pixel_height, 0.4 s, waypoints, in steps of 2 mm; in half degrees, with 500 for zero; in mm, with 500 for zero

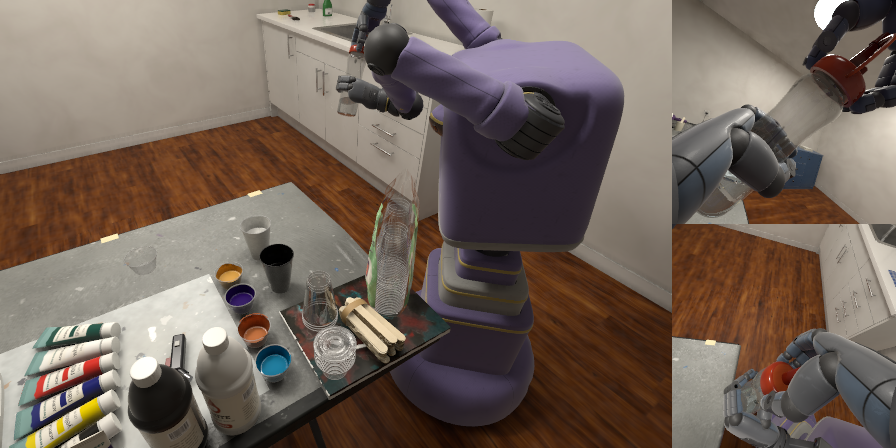R 63 245 1108, -19 86 -47, -13 45 88, 40, tips 20 12 106, 26 68 107, 7 68 107. L 19 339 1088, -66 23 71, 71 49 51, 0, tips 16 -28 100, 26 -42 102, 7 -42 102. Camera 1439, 0 61 80, 100 -1 0

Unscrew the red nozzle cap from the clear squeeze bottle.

R358048598518424541486t499551475i500463483m500478494 L341086550500501500500t503467482i500521485m500500502
